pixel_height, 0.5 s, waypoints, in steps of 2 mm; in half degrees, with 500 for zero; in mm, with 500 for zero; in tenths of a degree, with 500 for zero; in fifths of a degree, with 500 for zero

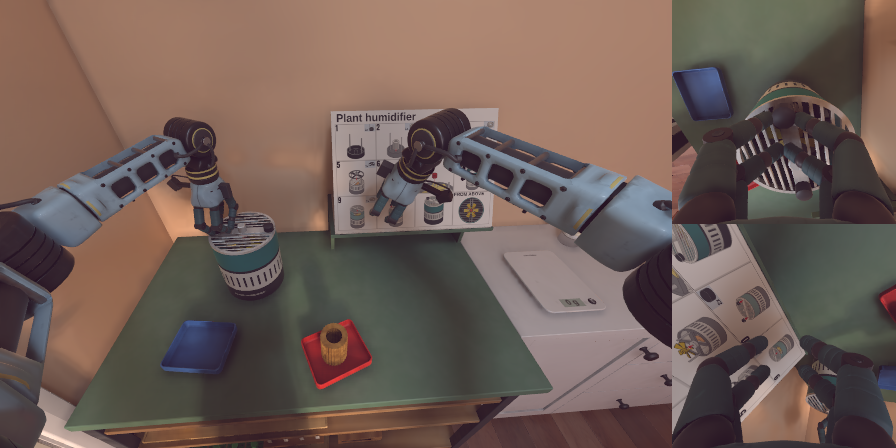R 108 339 484, -20 88 44, -39 34 -86, 32, tips 19 -24 131, 19 24 131, -19 24 131, -19 -24 131. L -275 407 494, 0 100 0, 17 0 99, 19, tips 18 17 130, 19 -18 131, -19 -7 127, -19 6 127. Base. Head 16 39. Camera 1425, 0 63 78, 100 0 0

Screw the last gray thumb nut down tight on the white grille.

R384205543i500500500m500499500r500500500 L212230508500642500485t500491497i500517493m500503499r500497499 B500500500
